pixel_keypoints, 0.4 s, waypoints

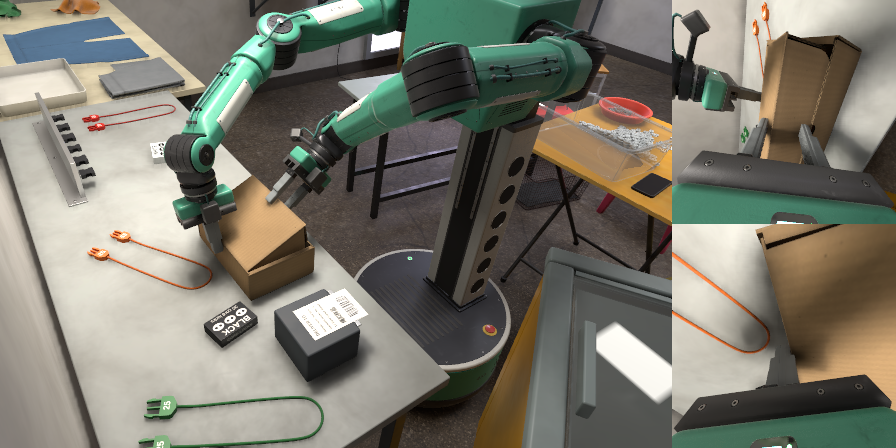R -250 46 1020, 12 86 50, 84 -36 41, 0. L -126 -45 1069, -67 74 -1, 45 42 79, 44. Base. Camera 744, 5 -79 -62

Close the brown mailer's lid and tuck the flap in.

R366456500376534500385529500 L479410503449480499435461504 B500500500
